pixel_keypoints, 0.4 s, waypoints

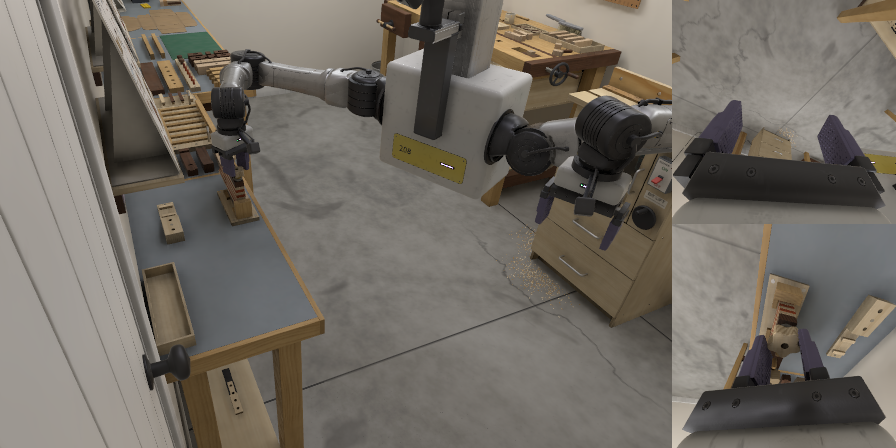R -257 -147 1274, -2 81 59, -64 44 -63, 35. L 390 3 810, -2 81 59, -76 -40 52, 94. Base. Camera 784, 2 -81 -59

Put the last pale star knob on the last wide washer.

R396349501405413490397414512 L760404500 B500500500
